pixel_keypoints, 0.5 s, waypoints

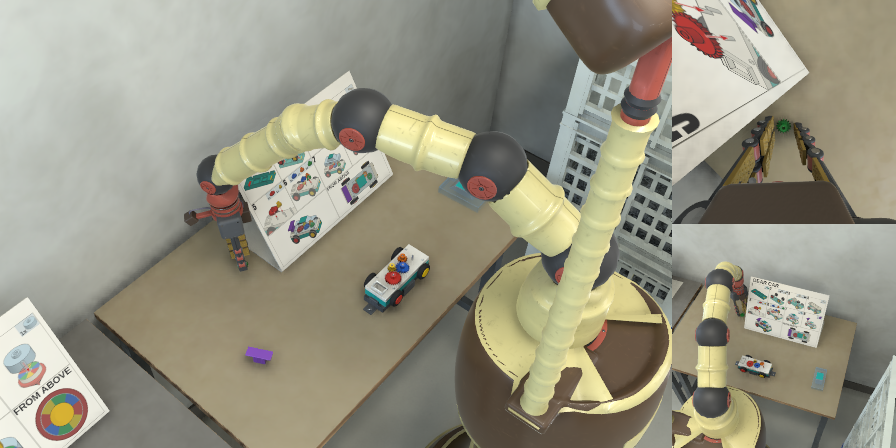R -223 77 1813, 8 65 76, 24 73 -65, 32. Base. Camera 1446, -1 -66 -75

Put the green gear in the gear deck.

R395501503404545498405555509 B500500500
